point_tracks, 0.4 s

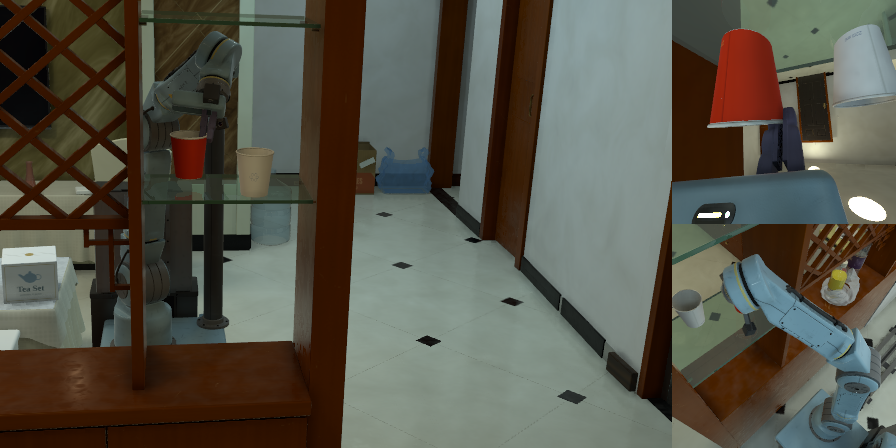R -256 -176 1735, -7 90 -43, 99 11 9, 2. Base. Camera 1839, 5 -96 -29
0: (213.5, 84.0, 1.786)
1: (200.3, 133.7, 1.734)
2: (211.5, 135.0, 1.736)
base: (0.000, 0.000, 0.000)

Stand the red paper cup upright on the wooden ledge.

0: (213.4, 82.9, 1.794)
1: (200.6, 132.3, 1.741)
2: (210.7, 133.5, 1.742)
